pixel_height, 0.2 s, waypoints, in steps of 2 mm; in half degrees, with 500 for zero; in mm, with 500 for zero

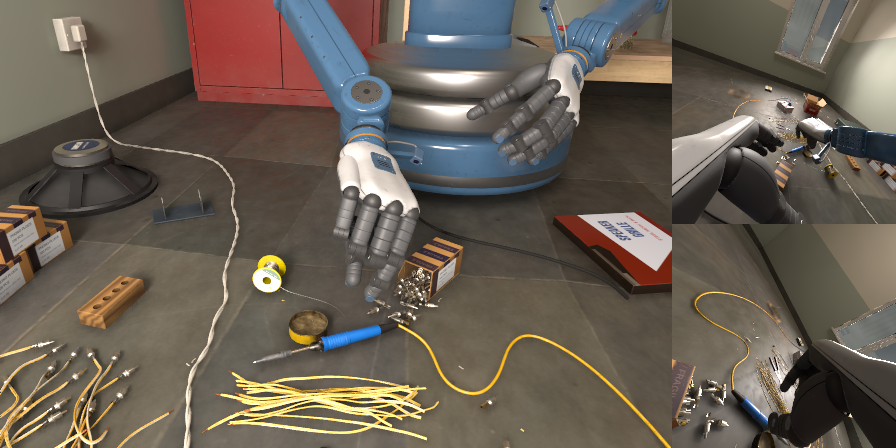R 42 385 565, -28 88 -38, 35 -27 -90, 23, tips 21 35 177, 21 97 178, 9 62 105, -14 57 94, -30 56 84. L 273 238 836, -82 57 -3, -4 0 100, 136, tips 21 15 175, 30 -148 177, 6 -149 178, -18 -150 173, -40 -147 146. Camera 480, 0 46 89, 100 -1 0

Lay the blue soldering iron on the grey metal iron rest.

R363295038500501499496t500505500i500497500m500500501r500500500l501500500 L488124121500500500500
